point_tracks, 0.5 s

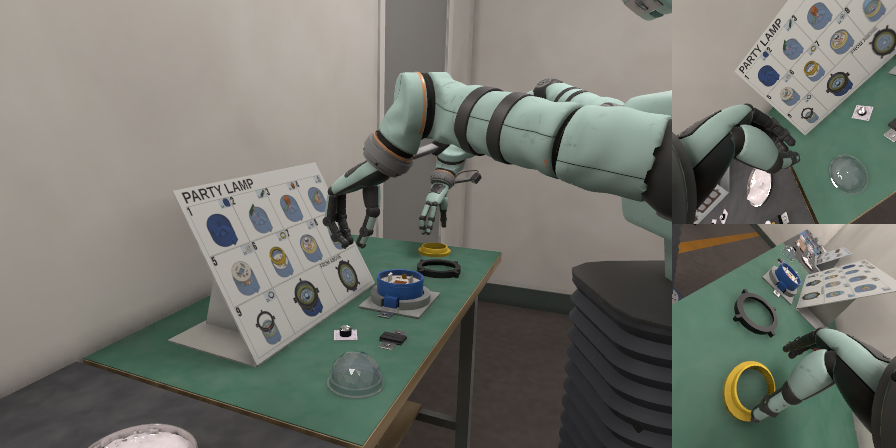R 262 8 1379, 1 97 23, -63 18 -75, 80, tips 12 -7 104, 18 86 105, 4 85 105. L 25 20 714, 1 97 23, 89 9 -45, 7, tips 12 -29 104, 18 -49 105, 4 -49 106. Camera 401, -1 -97 -23
0: (436.1, 180.8, 1.351)
1: (443.6, 222.6, 1.416)
2: (425.0, 229.7, 1.341)
3: (0.012, -0.007, 0.104)
4: (0.018, 0.086, 0.105)
5: (0.004, 0.085, 0.105)
10: (352.8, 149.0, 0.686)
11: (362.3, 238.7, 0.708)
12: (344.3, 236.6, 0.720)
13: (0.012, -0.029, 0.104)
14: (0.018, -0.049, 0.105)
15: (0.004, -0.049, 0.106)

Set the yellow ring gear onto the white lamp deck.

0: (436.7, 182.7, 1.360)
1: (445.0, 224.4, 1.423)
2: (424.8, 231.1, 1.351)
10: (353.0, 148.3, 0.686)
11: (362.4, 238.0, 0.708)
12: (344.5, 235.9, 0.720)
13: (0.013, -0.029, 0.104)
14: (0.018, -0.050, 0.105)
